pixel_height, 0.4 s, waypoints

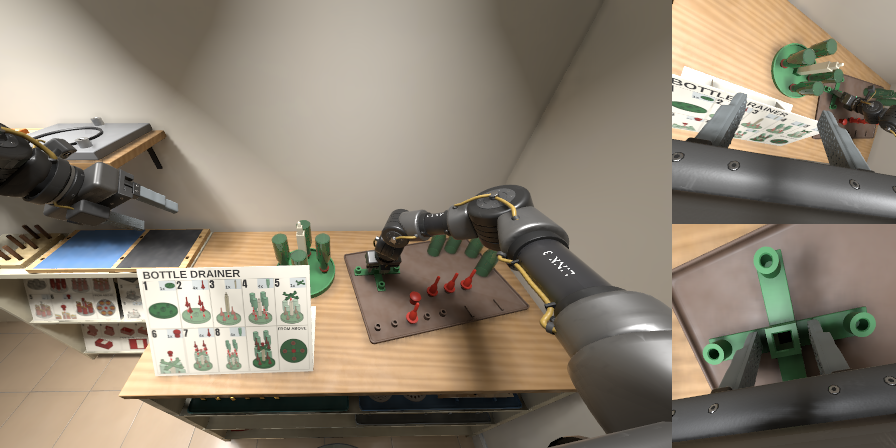R 155 681 548, -2 94 34, 100 0 7, 50. L -356 277 352, 30 82 49, 90 -41 13, 76. Base. Head -9 40. Camera 711, 0 65 76, 100 0 0

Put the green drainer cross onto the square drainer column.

R377267030500500500456 L152215434 B500500500
